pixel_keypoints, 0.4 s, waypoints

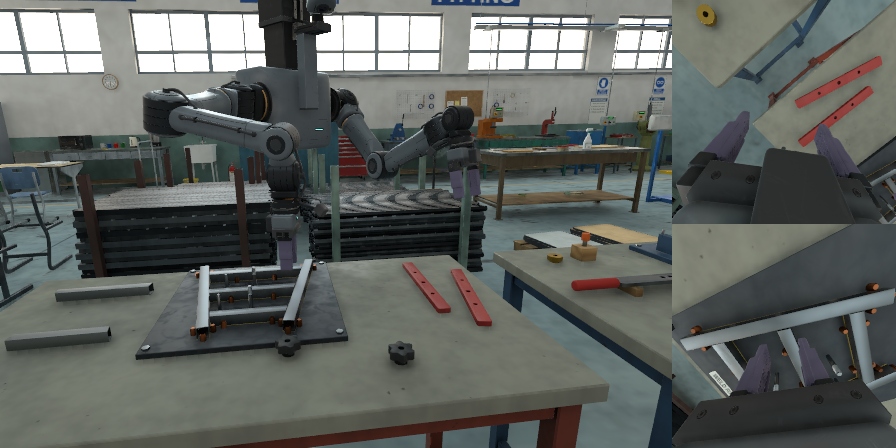R -114 90 948, 2 97 25, -9 25 -96, 40. L 370 -89 1102, 15 99 4, -68 13 -72, 94. Base. Camera 409, -2 -97 -25

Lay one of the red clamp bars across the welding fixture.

R479475525492541515469550535 L624388500 B500500500
